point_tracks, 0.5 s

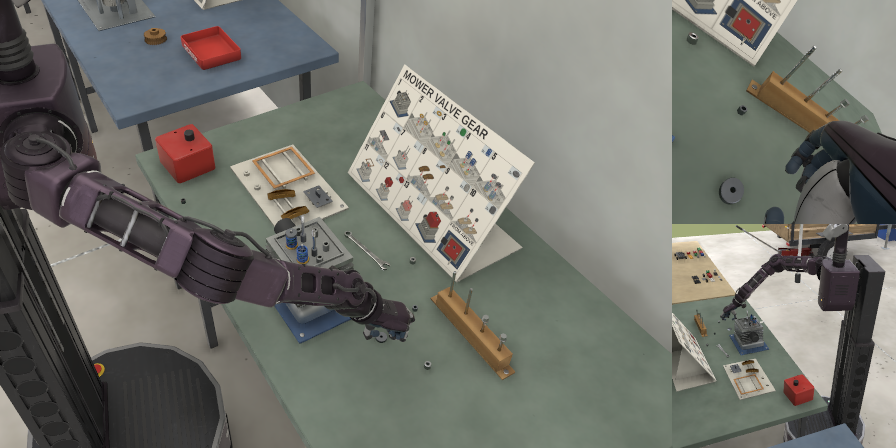R 98 209 1261, -1 71 70, 96 -18 19, 20, tips 13 16 90, 14 62 92, 5 37 62, -8 34 56, -18 33 50. Base. Camera 1080, 1 -71 -70
0: (391.2, 292.8, 1.177)
1: (376.7, 335.3, 1.257)
2: (396.9, 330.8, 1.265)
3: (0.013, 0.016, 0.090)
4: (0.014, 0.062, 0.092)
5: (0.005, 0.037, 0.062)
6: (-0.008, 0.034, 0.056)
7: (-0.018, 0.033, 0.050)
base: (0.000, 0.000, 0.000)

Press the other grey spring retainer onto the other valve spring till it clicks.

0: (386.2, 297.6, 1.220)
1: (372.5, 338.4, 1.300)
2: (392.1, 334.0, 1.308)
5: (0.005, 0.036, 0.062)
7: (-0.018, 0.032, 0.050)
